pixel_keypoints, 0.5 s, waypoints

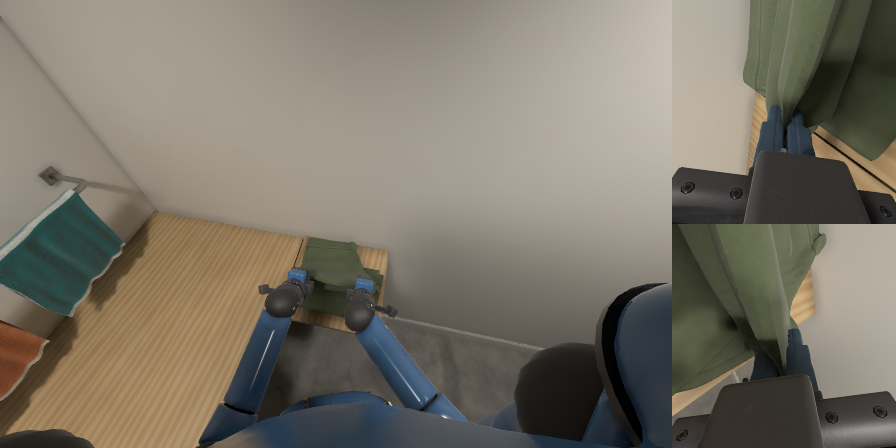R 91 191 859, 15 -14 98, 15 -98 -16, 10. L -98 165 863, 16 -14 98, -14 98 16, 7. Base. Head -8 52. Camera 1555, 0 -62 -79

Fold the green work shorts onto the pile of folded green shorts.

R523624506525602504525593505 L457609505468589503469582504
